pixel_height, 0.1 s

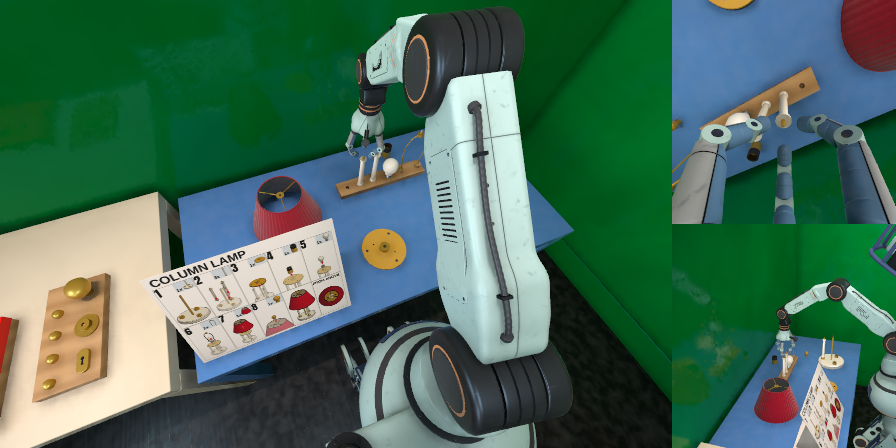R 88 607 604, 0 100 0, -79 0 61, 36, tips 0 -26 147, 22 13 147, -22 13 147. Base. Head -18 61. Camera 793, 0 87 49, 100 0 0

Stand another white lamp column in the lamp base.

R363150182500500500499t500500500i500500500m500500500 B500500500 E501500
